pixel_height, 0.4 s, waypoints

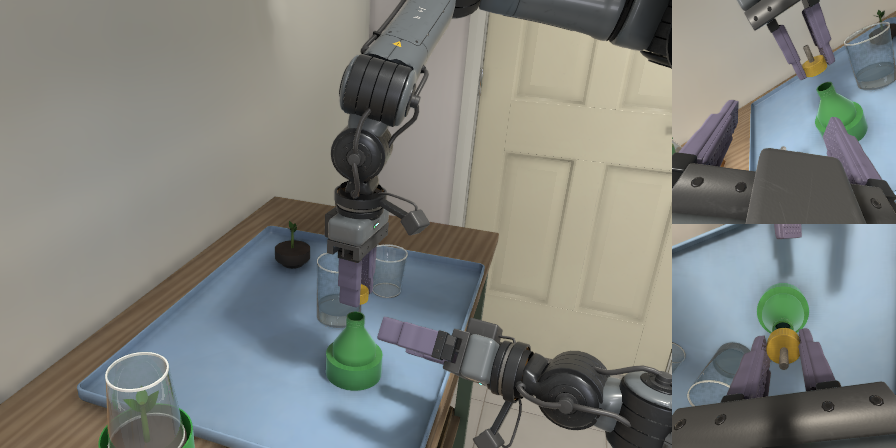R 37 440 752, 0 100 0, -46 0 -89, 33. L 96 450 650, -85 6 53, 44 64 63, 94. Base. Camera 590, 1 41 91, 100 -2 0

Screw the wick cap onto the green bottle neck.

R355301129500500500496 L403337140500500500500 B500500500
